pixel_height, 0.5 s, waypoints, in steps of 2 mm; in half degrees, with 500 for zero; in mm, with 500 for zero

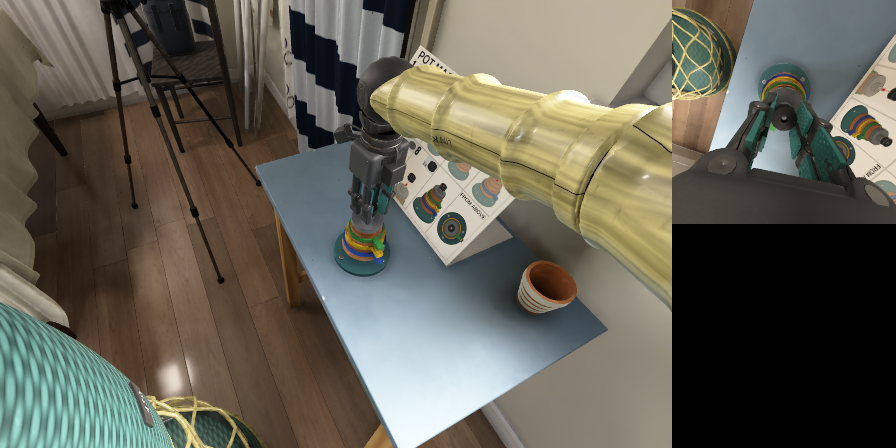R 83 495 445, 0 100 0, 81 0 59, 28. Camera 1413, 3 78 63, 100 -4 0

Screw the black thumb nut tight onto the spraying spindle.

R368204459499434501513
